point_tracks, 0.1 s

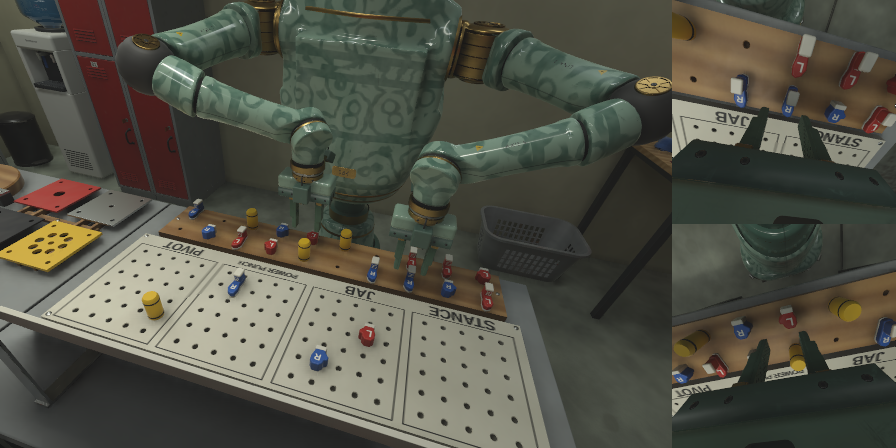R -66 -1 732, -7 81 58, 96 21 -17, 42. L 150 82 650, -9 82 57, 96 22 -16, 42. Base. Camera 1326, 8 -81 -58
0: (306.6, 174.3, 0.663)
1: (292.5, 219.5, 0.737)
2: (318.6, 225.2, 0.727)
10: (424.5, 214.0, 0.582)
11: (425.7, 267.7, 0.645)
12: (394.4, 260.3, 0.656)
base: (0.000, 0.000, 0.000)

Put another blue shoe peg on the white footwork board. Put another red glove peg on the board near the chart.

0: (312.6, 179.8, 0.686)
1: (298.5, 223.2, 0.761)
2: (323.9, 228.6, 0.750)
10: (427.5, 212.8, 0.601)
11: (428.5, 264.8, 0.665)
12: (398.1, 257.8, 0.675)
